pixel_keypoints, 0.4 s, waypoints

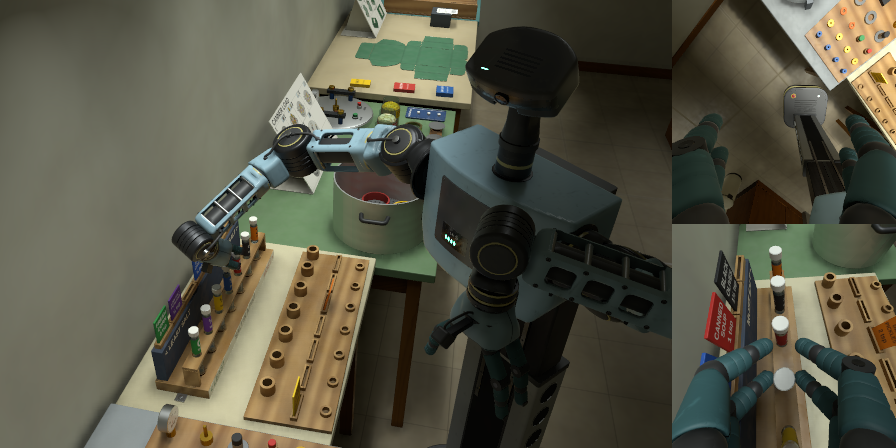R -269 83 1566, 17 21 96, 96 18 -20, 20, tips 19 -18 131, 19 18 131, -19 18 132, -19 -18 131. L 188 199 860, -2 81 59, -59 -48 64, 112, tips 19 66 131, 19 -66 131, -19 -66 131, -19 66 131. Base. Camera 1189, 2 -81 -59

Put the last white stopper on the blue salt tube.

R374541504386551503397555504i500500500m500496498r500503499 L650619500603672500674764500 B500500500
